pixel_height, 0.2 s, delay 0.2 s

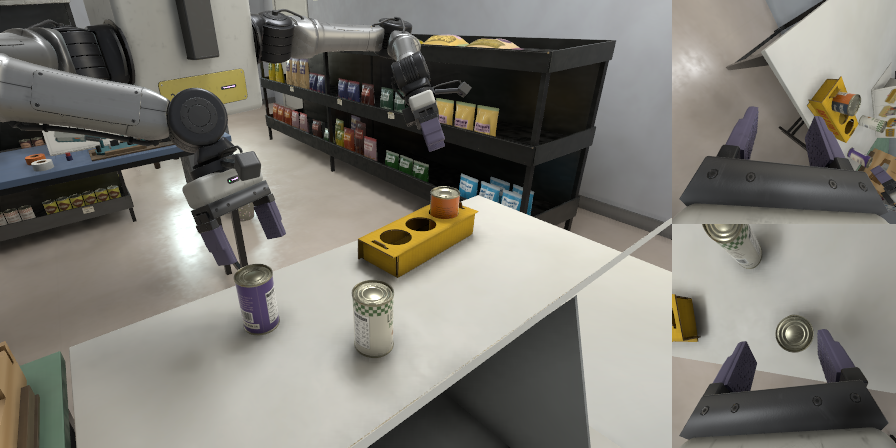R -135 283 502, 32 91 -27, -65 1 -76, 76. L 210 290 938, 26 80 -54, -23 -49 -84, 60. Base. Camera 411, -3 46 89, 100 6 0

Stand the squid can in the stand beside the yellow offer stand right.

R241245125500500500500 L434140121
